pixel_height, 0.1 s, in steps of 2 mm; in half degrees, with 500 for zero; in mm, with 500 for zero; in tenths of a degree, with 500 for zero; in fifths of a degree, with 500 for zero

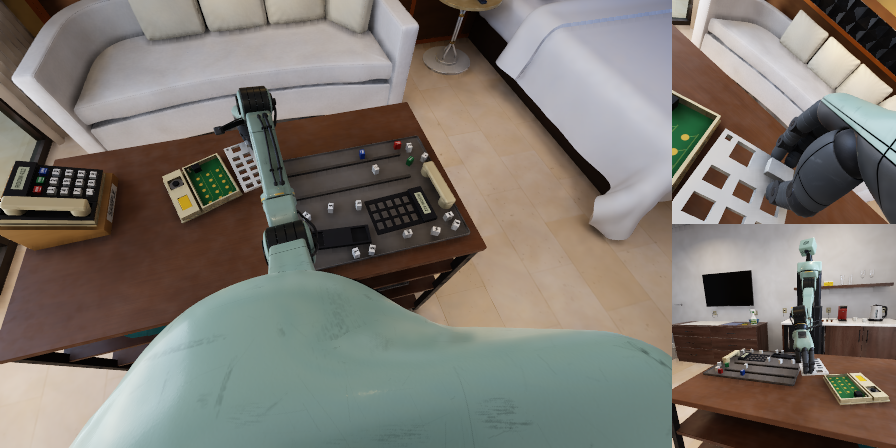R -270 657 676, -6 100 4, -43 -6 90, 26, tips 18 32 149, 31 75 150, 8 79 150, -14 51 67. Base. Head -20 60. Camera 1567, 0 87 49, 100 0 0

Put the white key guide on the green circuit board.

R230140455501495501485t504527491i498490497m499488495r500500500
